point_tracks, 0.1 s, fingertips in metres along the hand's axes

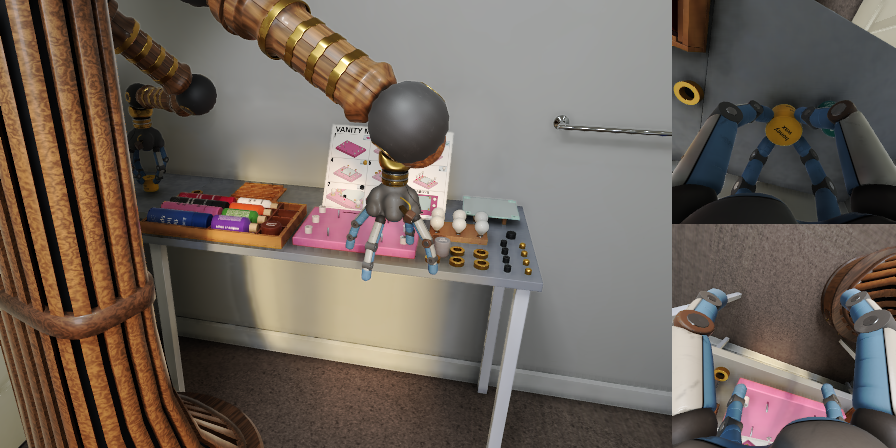R 127 73 1227, -2 92 40, -84 -23 50, 195, tips 0 -110 179, 109 0 179, 0 109 179, -109 0 179. L -656 -165 1827, -2 92 40, -58 32 -75, 48, tips 0 34 178, 34 0 179, 0 -34 179, -33 0 179. Base. Camera 653, 2 -92 -40
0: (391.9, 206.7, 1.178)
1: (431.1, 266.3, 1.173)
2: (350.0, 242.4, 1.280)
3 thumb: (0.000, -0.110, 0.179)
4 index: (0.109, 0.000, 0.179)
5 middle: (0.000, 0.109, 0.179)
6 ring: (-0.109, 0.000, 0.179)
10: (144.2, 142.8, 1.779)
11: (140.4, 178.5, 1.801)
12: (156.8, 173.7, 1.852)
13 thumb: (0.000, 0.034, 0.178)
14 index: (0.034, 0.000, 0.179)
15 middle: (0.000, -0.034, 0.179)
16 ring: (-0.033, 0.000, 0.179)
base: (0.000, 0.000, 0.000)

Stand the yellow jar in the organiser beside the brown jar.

0: (391.9, 206.8, 1.178)
1: (431.1, 266.4, 1.173)
2: (350.0, 242.4, 1.280)
10: (144.8, 132.0, 1.757)
11: (142.6, 167.7, 1.786)
12: (155.8, 164.2, 1.825)
13 thumb: (0.000, 0.025, 0.174)
14 index: (0.020, 0.000, 0.172)
15 middle: (0.000, -0.020, 0.173)
16 ring: (-0.018, 0.000, 0.172)
